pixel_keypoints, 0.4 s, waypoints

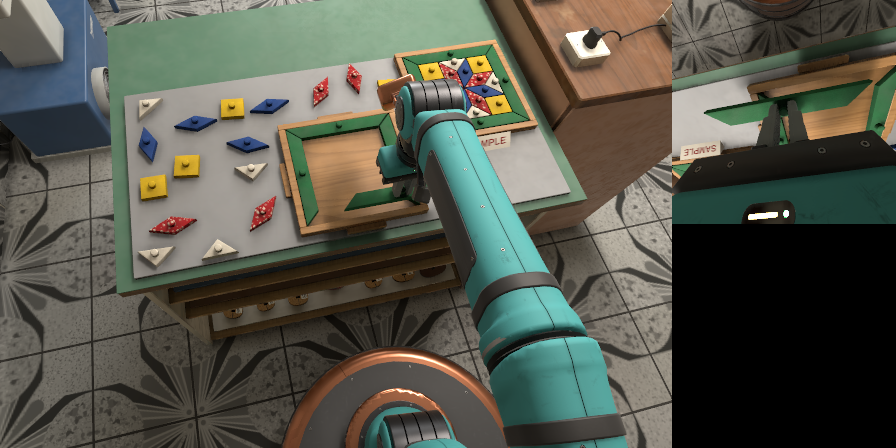R 124 -67 838, -4 41 91, -97 21 -14, 12. Base. Camera 815, 5 -41 -91

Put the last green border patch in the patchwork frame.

R536410510533459508523462510 B500501500
